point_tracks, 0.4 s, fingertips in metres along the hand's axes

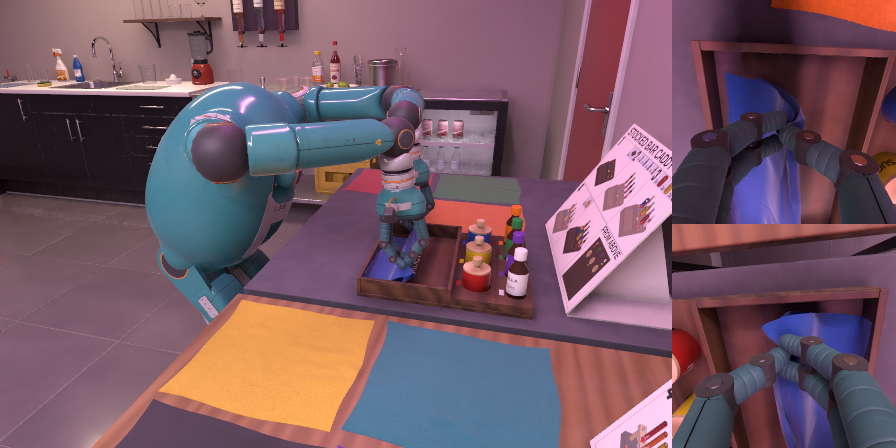R 134 66 919, 13 93 35, -94 1 34, 0, tips 0 -4 145, 12 4 147, -12 1 145. L 176 -6 1087, 14 93 34, 94 -2 -34, 0, tips 0 4 142, 12 -6 145, -12 -7 146. Base. Camera 485, -2 -92 -38
0: (399.3, 198.3, 0.878)
1: (409.9, 257.6, 0.916)
2: (399.6, 257.5, 0.923)
3 thumb: (0.000, -0.004, 0.145)
4 index: (0.012, 0.004, 0.147)
5 middle: (-0.012, 0.001, 0.145)
10: (407.9, 169.3, 1.047)
11: (417.0, 220.4, 1.084)
12: (408.2, 220.5, 1.091)
13 thumb: (0.000, 0.004, 0.142)
14 index: (0.012, -0.006, 0.145)
15 middle: (-0.012, -0.007, 0.146)
base: (0.000, 0.000, 0.000)

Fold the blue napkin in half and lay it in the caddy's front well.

0: (406.5, 203.0, 0.878)
1: (418.0, 262.1, 0.915)
2: (407.6, 262.1, 0.922)
3 thumb: (0.000, 0.025, 0.125)
4 index: (0.012, -0.020, 0.133)
5 middle: (-0.012, -0.019, 0.133)
10: (415.5, 173.1, 1.044)
11: (425.1, 224.1, 1.081)
12: (416.2, 224.3, 1.088)
13 thumb: (0.000, -0.010, 0.134)
14 index: (0.012, 0.005, 0.140)
15 middle: (-0.012, 0.007, 0.139)
